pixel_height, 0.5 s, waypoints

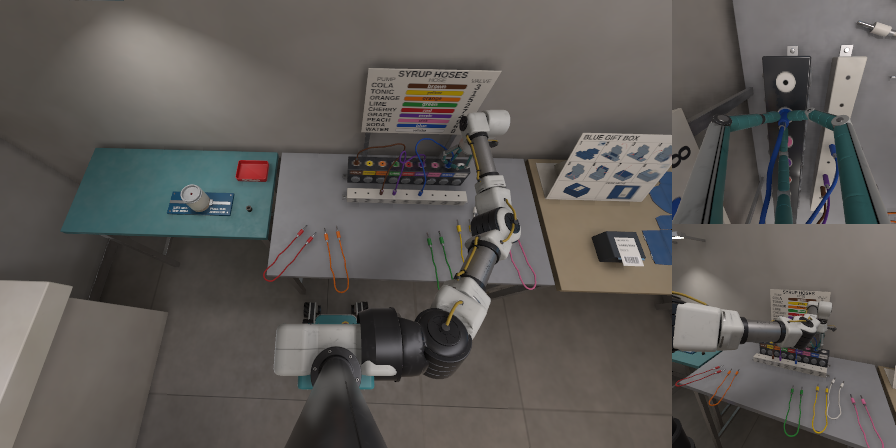R 476 1011 682, -8 98 15, -53 9 -84, 15, tips 0 -13 198, 11 6 198, -14 7 199. Base. Head 0 68. Camera 1143, -1 93 37, 100 1 0

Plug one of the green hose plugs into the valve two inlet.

R475143328500500500535t500481502i516509501m487509501 B500500500
